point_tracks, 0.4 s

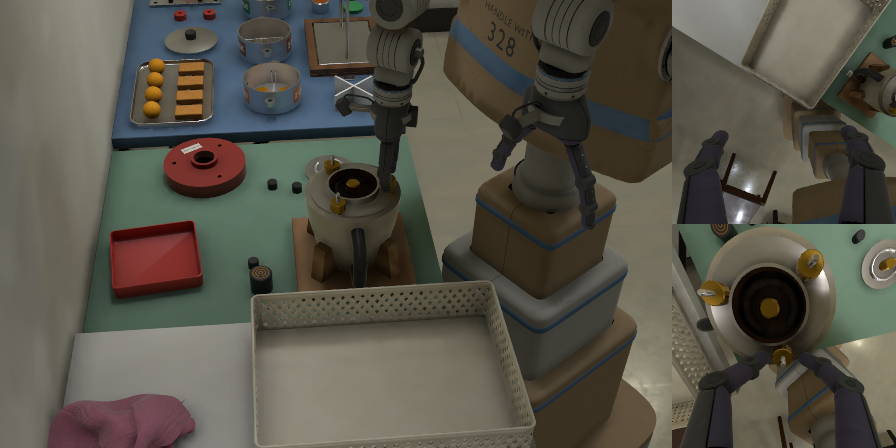R 86 -81 1514, 0 76 65, 21 -64 74, 34, tips 0 -25 146, 0 25 147. L 258 -44 1161, 0 76 65, -63 -51 59, 126, tips 0 75 146, 0 -74 147. Base. Camera 1103, 0 -76 -65
0: (390.6, 111.7, 1.436)
1: (384.9, 183.3, 1.495)
2: (390.5, 163.8, 1.534)
3: (0.000, -0.025, 0.146)
4: (0.000, 0.025, 0.147)
10: (555.5, 106.9, 1.083)
11: (498.3, 160.4, 1.205)
12: (587.0, 217.0, 1.118)
13: (0.000, 0.075, 0.146)
14: (0.000, -0.074, 0.147)
base: (0.000, 0.000, 0.000)

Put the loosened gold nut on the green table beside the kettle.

0: (390.2, 114.5, 1.439)
1: (384.7, 185.6, 1.498)
2: (390.0, 166.5, 1.536)
4: (0.000, 0.024, 0.147)
10: (555.3, 107.2, 1.084)
11: (498.1, 160.8, 1.205)
12: (586.7, 217.3, 1.118)
